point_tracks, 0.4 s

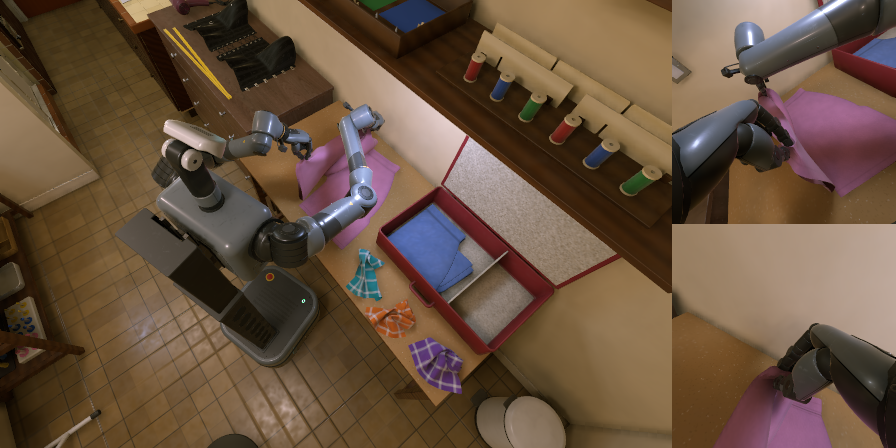R 136 -409 1397, -17 28 95, 77 -57 30, 0, tips 17 32 123, 24 48 124, 6 48 122, -14 43 56. L -121 -249 1206, 4 55 83, -80 51 -30, 0, tips 13 -43 122, 24 -54 124, 6 -45 63, -14 -42 57. Base. Camera 1218, 0 -47 -88
0: (374.4, 110.9, 1.284)
1: (364.9, 128.9, 1.394)
2: (368.3, 126.6, 1.400)
3: (0.017, 0.032, 0.123)
4: (0.024, 0.048, 0.124)
5: (0.006, 0.048, 0.122)
6: (-0.014, 0.043, 0.056)
10: (298.0, 130.2, 1.106)
11: (300.1, 156.9, 1.203)
12: (304.6, 154.5, 1.209)
13: (0.013, -0.043, 0.122)
14: (0.024, -0.054, 0.124)
15: (0.006, -0.045, 0.063)
16: (-0.014, -0.042, 0.057)
base: (0.000, 0.000, 0.000)

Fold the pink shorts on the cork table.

0: (367.9, 106.6, 1.294)
1: (358.8, 125.0, 1.403)
2: (362.1, 122.7, 1.410)
3: (0.020, 0.063, 0.109)
4: (0.022, 0.030, 0.115)
5: (0.006, 0.038, 0.116)
6: (-0.013, 0.042, 0.057)
10: (293.5, 127.6, 1.112)
11: (296.1, 154.5, 1.208)
12: (300.4, 152.0, 1.215)
13: (0.018, -0.056, 0.117)
14: (0.023, -0.040, 0.117)
16: (-0.013, -0.042, 0.057)
base: (-0.002, 0.000, -0.031)
